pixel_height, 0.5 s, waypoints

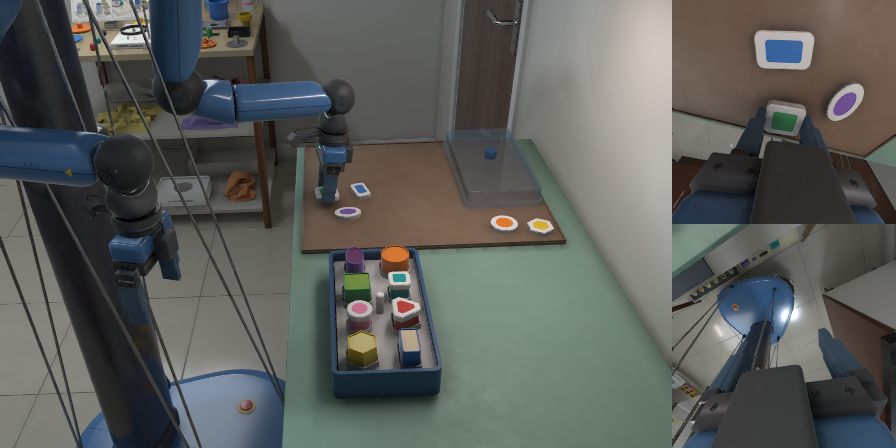R -289 627 750, 0 100 0, -23 0 -97, 94. L -44 759 1254, -14 99 -2, 16 0 -99, 49. Base. Camera 793, -2 56 83, 100 3 0

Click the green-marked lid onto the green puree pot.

R155292166 L328178098500500500490 B500499500
